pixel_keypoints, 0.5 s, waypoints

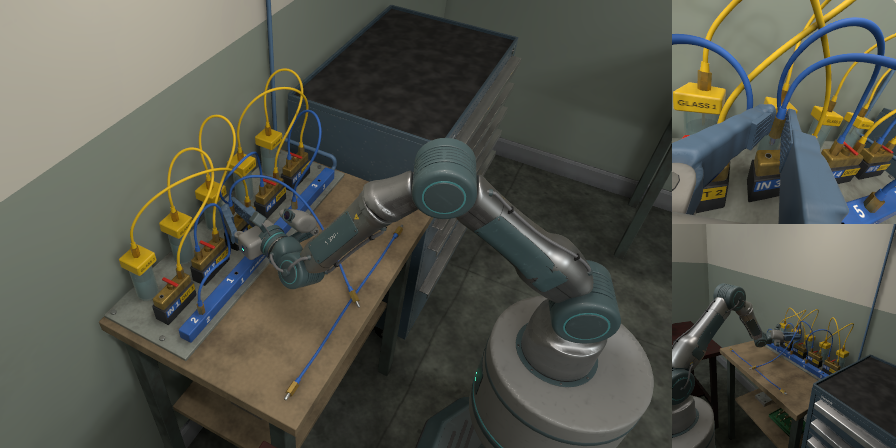R -235 -41 1341, -66 -54 52, 75 -45 49, 12. Base. Camera 1051, 3 -71 -70

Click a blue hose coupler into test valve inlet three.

R428528513394487516402481511 B500500500
